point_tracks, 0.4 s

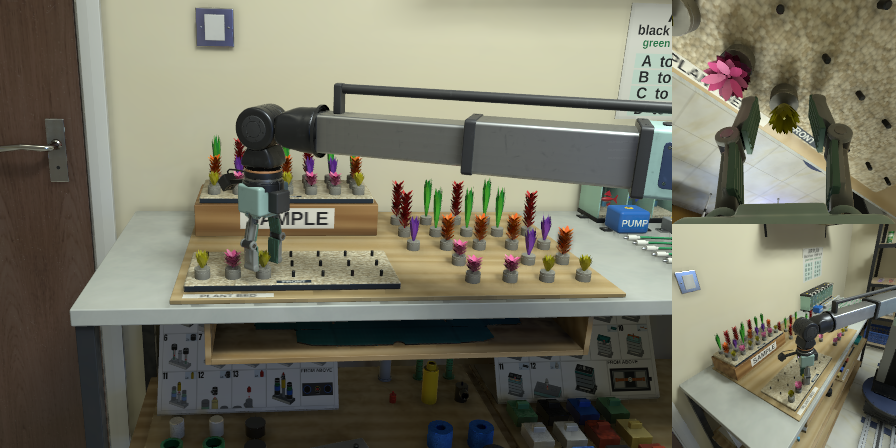R -125 59 1135, -3 96 29, 62 -21 75, 44. Base. Camera 445, 3 -96 -29
0: (262.4, 189.8, 1.100)
1: (249.0, 262.0, 1.111)
2: (275.2, 252.8, 1.159)
base: (0.000, 0.000, 0.000)

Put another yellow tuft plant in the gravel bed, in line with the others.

0: (289.5, 154.1, 1.088)
1: (275.2, 227.7, 1.098)
2: (301.8, 219.5, 1.148)
